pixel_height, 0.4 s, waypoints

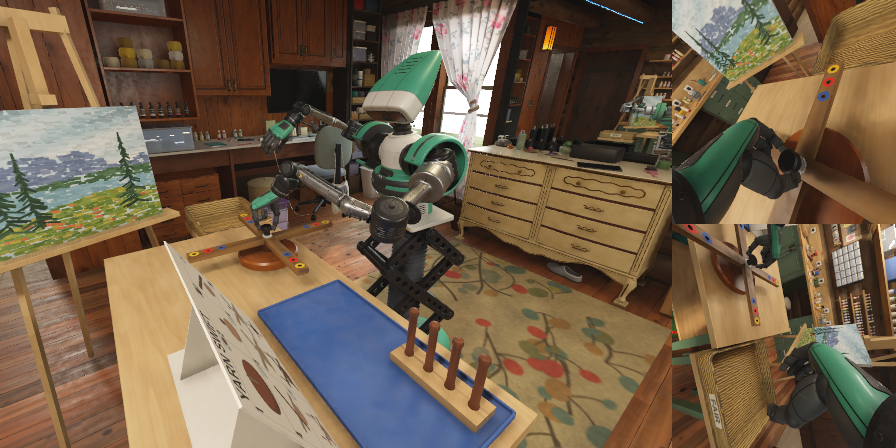R -265 257 1406, -47 86 18, -38 -1 -93, 53, tips 15 13 124, 21 80 126, 4 81 125, -12 81 122, -27 83 109. L -226 422 974, 0 100 0, 99 0 -10, 20, tips 19 -22 125, 15 -70 125, 7 -45 62, -10 -43 56, -22 -41 51. Base. Camera 536, 0 39 92, 100 -1 0

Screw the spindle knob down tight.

R273151279500500500501t500500499m500500500r500500500l500499500 L265226114500500500508t500508500i502492500m500501502r500501501l501501501 B500500500
